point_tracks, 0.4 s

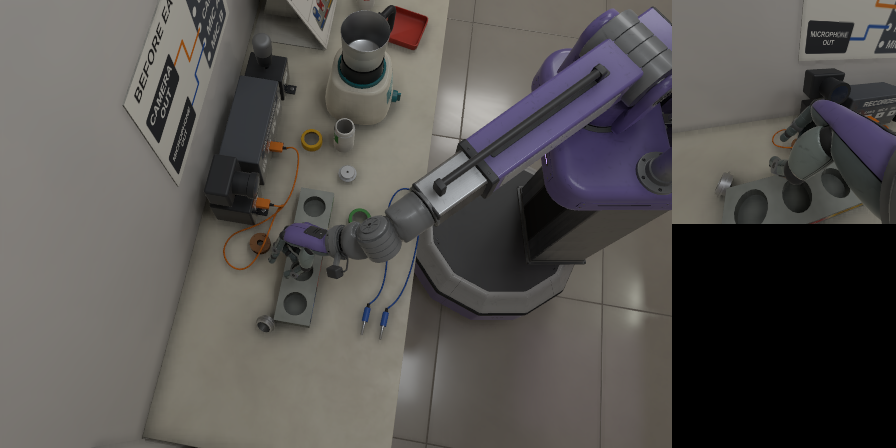R -111 83 1084, -49 63 61, -73 -67 11, 11, tips 15 27 122, 15 69 123, 6 36 87, -9 31 78, -18 32 70. Base. Camera 1169, 2 -32 -95
0: (307.2, 227.2, 1.011)
1: (285.2, 269.8, 1.082)
2: (274.2, 259.3, 1.085)
3: (0.015, 0.027, 0.122)
4: (0.015, 0.069, 0.123)
5: (0.006, 0.036, 0.087)
6: (-0.009, 0.031, 0.078)
7: (-0.018, 0.032, 0.070)
base: (0.000, 0.000, 0.000)

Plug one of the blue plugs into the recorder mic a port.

0: (279.9, 260.9, 1.023)
1: (268.9, 300.4, 1.103)
2: (255.8, 293.0, 1.103)
3: (0.014, 0.026, 0.122)
6: (-0.009, 0.032, 0.077)
7: (-0.018, 0.033, 0.070)
